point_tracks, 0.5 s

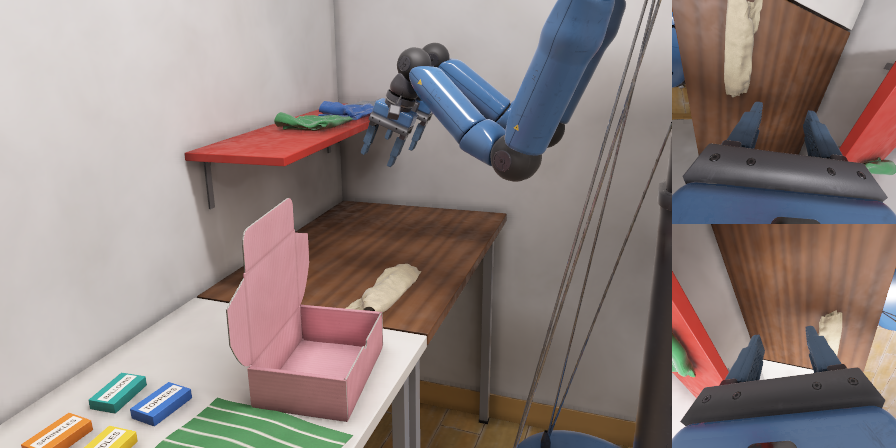R 170 -221 1666, -33 85 42, 87 44 -22, 60. L 101 -164 1498, -32 84 44, -87 -44 22, 59. Base. Camera 642, -5 -95 -31
0: (417.3, 96.2, 1.616)
1: (386.5, 132.6, 1.674)
2: (413.5, 145.1, 1.657)
10: (396.1, 106.9, 1.445)
11: (363.1, 146.7, 1.507)
12: (392.6, 160.7, 1.490)
base: (0.000, 0.000, 0.000)

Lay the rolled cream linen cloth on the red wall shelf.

0: (424.3, 124.4, 1.592)
1: (397.8, 164.7, 1.649)
2: (428.5, 173.8, 1.627)
10: (404.7, 139.2, 1.416)
11: (375.6, 184.1, 1.470)
12: (409.4, 194.6, 1.448)
